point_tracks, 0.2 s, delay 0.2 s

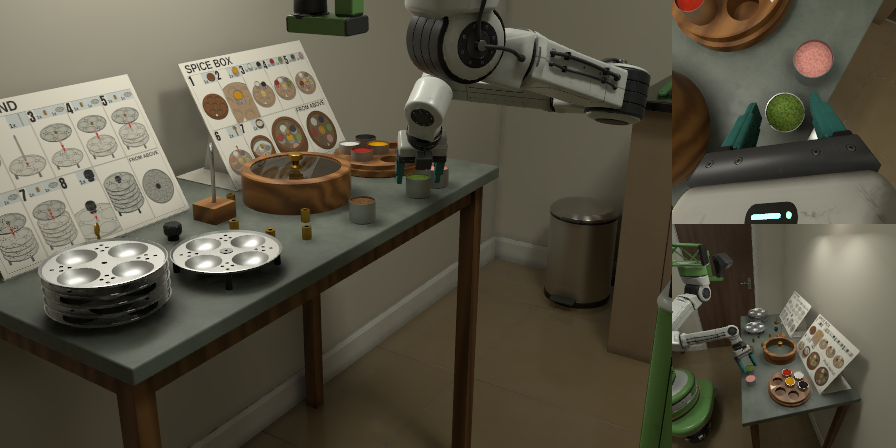R 173 -103 1683, 0 54 84, 100 -2 1, 68. Base. Camera 546, -2 -94 -35
0: (422.2, 138.1, 1.582)
1: (396.1, 174.5, 1.683)
2: (438.2, 173.5, 1.684)
base: (0.000, 0.000, 0.000)

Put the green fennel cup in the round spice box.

0: (422.1, 137.9, 1.582)
1: (402.8, 174.2, 1.683)
2: (431.5, 173.5, 1.683)
